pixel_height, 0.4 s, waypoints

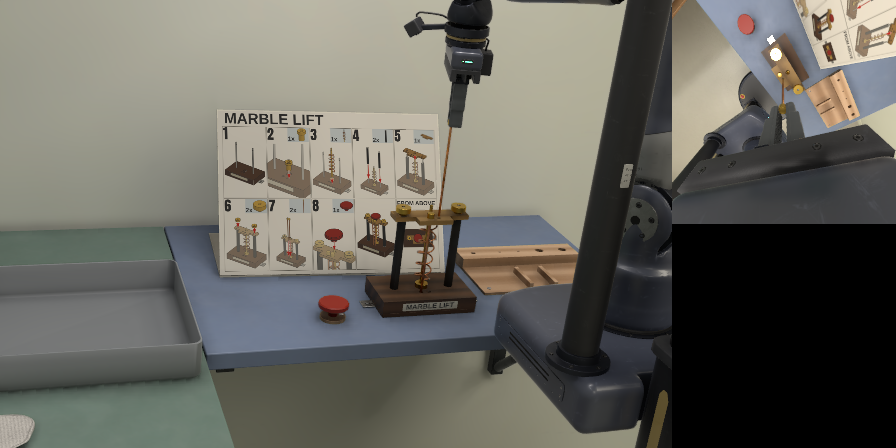R 233 462 1597, 0 100 0, 2 0 100, 10. Base. Camera 805, 3 38 92, 100 -9 0

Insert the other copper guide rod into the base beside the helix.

R454123333500500500490 B500500500
